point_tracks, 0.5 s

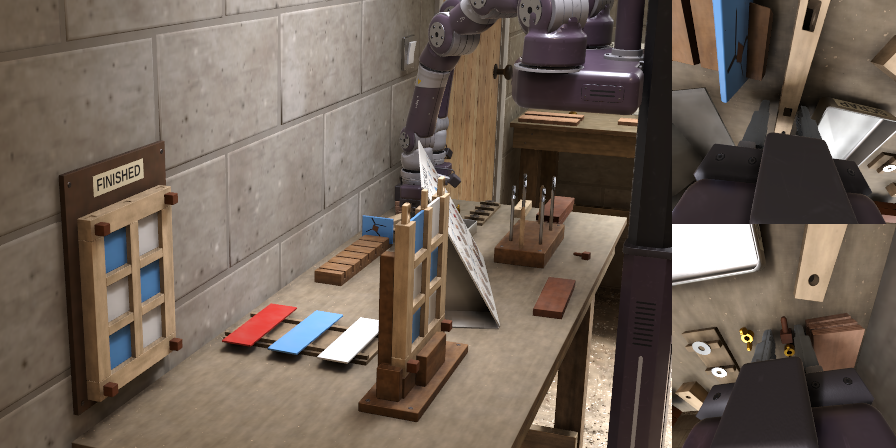R 238 -35 2657, 0 96 27, -94 -9 33, 30. L 181 23 2431, -1 96 27, 34 -25 91, 40. Base. Camera 710, 1 -96 -27
0: (430.3, 162.7, 2.625)
1: (438.6, 210.2, 2.649)
2: (419.5, 208.4, 2.666)
10: (414.9, 182.5, 2.399)
11: (417.0, 229.7, 2.458)
12: (409.9, 236.5, 2.403)
base: (0.000, 0.000, 0.000)

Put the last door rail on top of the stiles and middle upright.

0: (430.3, 166.4, 2.628)
1: (438.6, 213.8, 2.651)
2: (419.5, 212.0, 2.668)
10: (415.1, 183.7, 2.399)
11: (417.2, 230.9, 2.458)
12: (410.0, 237.7, 2.404)
